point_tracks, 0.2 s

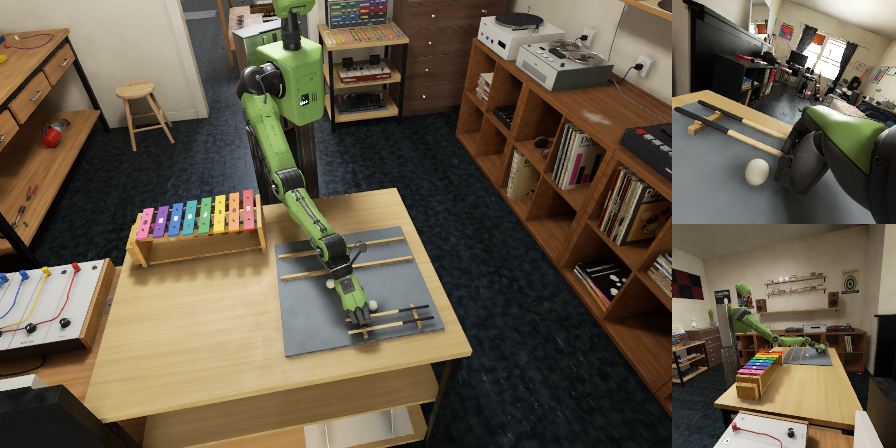R 86 264 1132, 34 81 47, 16 44 -88, 0, tips 17 36 107, 19 54 109, 7 44 74, -10 40 66. Base. Camera 981, -3 -74 -68
0: (352.2, 286.2, 1.076)
1: (365.3, 315.8, 1.141)
2: (366.9, 320.5, 1.124)
3: (0.017, 0.036, 0.107)
4: (0.019, 0.054, 0.109)
5: (0.007, 0.044, 0.074)
6: (-0.010, 0.040, 0.066)
base: (0.000, 0.000, 0.000)

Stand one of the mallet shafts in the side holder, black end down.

0: (352.2, 286.4, 1.076)
1: (365.3, 316.0, 1.142)
2: (366.9, 320.6, 1.124)
3: (0.020, 0.055, 0.094)
4: (0.023, 0.036, 0.094)
5: (0.007, 0.044, 0.071)
6: (-0.010, 0.040, 0.063)
